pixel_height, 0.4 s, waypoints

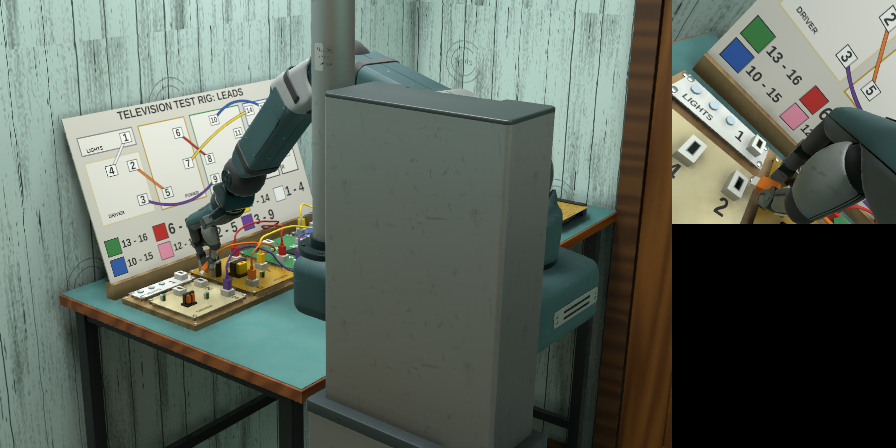R -245 634 1710, 3 99 15, -71 -8 70, 3, tips 18 34 125, 16 58 126, 7 45 62. Base. Camera 698, 0 31 95, 100 0 0

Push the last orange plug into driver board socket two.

R208261061500500500497t500509497i501489497m500500501 B500500500
